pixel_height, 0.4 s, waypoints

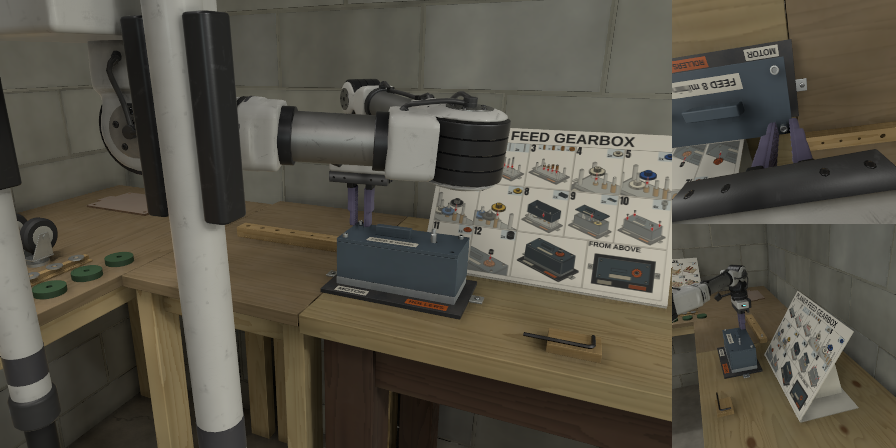R 45 290 931, 0 100 1, -94 -1 34, 17. Base. Camera 399, 0 31 95, 100 1 0

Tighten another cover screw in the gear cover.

R360218109500398500500 B500500500
